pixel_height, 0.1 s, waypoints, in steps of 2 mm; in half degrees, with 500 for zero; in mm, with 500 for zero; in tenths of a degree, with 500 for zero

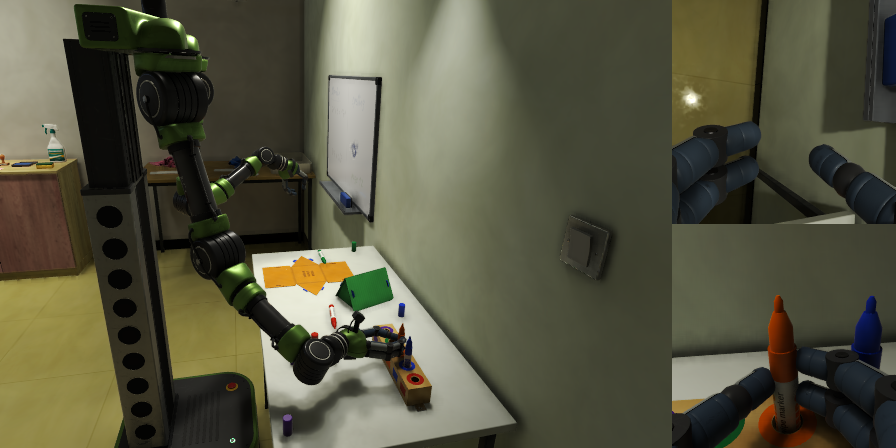R 166 615 868, 97 11 22, 23 -2 -97, 10, tips 0 -13 145, 12 14 147, -12 13 147. L -152 478 1765, 31 84 44, 88 -43 19, 29, tips 0 24 145, 12 -22 146, -12 -22 146. Base. Camera 1458, 1 34 94, 100 -3 0

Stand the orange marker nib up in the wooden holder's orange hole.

R396341419498500501490t500518492i500485494m500483493 L297188490500500500501t500500501i500500500m500500500 B500500500
